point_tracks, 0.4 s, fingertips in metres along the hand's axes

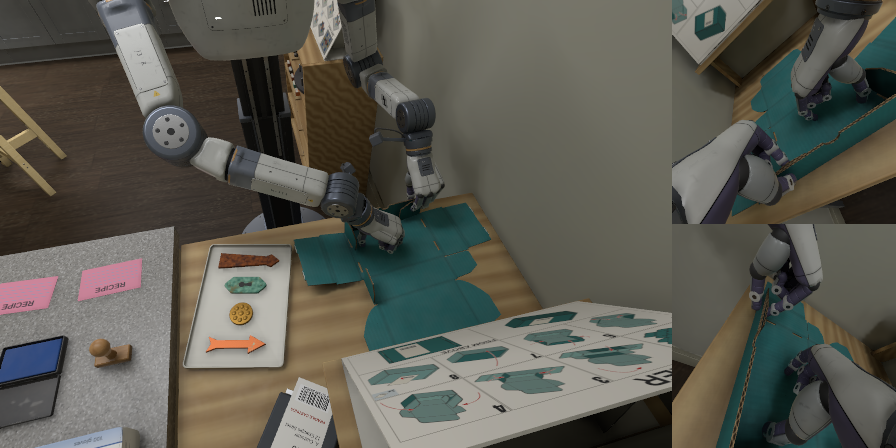R 109 46 872, -2 59 81, 100 0 2, 47, tips 14 4 124, 14 87 124, 6 44 73, -10 41 65, -22 40 58. L 197 -47 901, -1 59 81, -31 -77 56, 0, tips 14 -34 124, 17 -52 125, 6 -44 66, -10 -42 58, -22 -41 53. Base. Camera 747, 2 -59 -81
0: (386.0, 212.0, 0.775)
1: (365.9, 241.8, 0.871)
2: (392.9, 241.9, 0.873)
3 thumb: (0.014, 0.004, 0.124)
4 index: (0.014, 0.087, 0.124)
5 middle: (0.006, 0.044, 0.073)
6 ring: (-0.010, 0.041, 0.065)
7 little: (-0.022, 0.040, 0.058)
10: (422.1, 171.1, 0.804)
11: (410.6, 201.6, 0.906)
12: (414.0, 207.4, 0.895)
13 thumb: (0.014, -0.034, 0.124)
14 index: (0.017, -0.052, 0.125)
15 middle: (0.006, -0.044, 0.066)
16 ring: (-0.010, -0.042, 0.058)
17 little: (-0.022, -0.041, 0.053)
base: (0.000, 0.000, 0.000)

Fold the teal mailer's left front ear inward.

0: (384.9, 218.4, 0.791)
1: (362.5, 246.4, 0.886)
2: (389.2, 247.3, 0.890)
3 thumb: (0.015, 0.004, 0.124)
4 index: (0.015, 0.089, 0.125)
7 little: (-0.021, 0.039, 0.059)
10: (420.8, 172.0, 0.804)
11: (409.2, 202.3, 0.907)
12: (412.6, 208.1, 0.896)
13 thumb: (0.016, -0.041, 0.122)
14 index: (0.018, -0.046, 0.123)
15 middle: (0.006, -0.044, 0.064)
16 ring: (-0.010, -0.043, 0.057)
17 little: (-0.022, -0.042, 0.052)
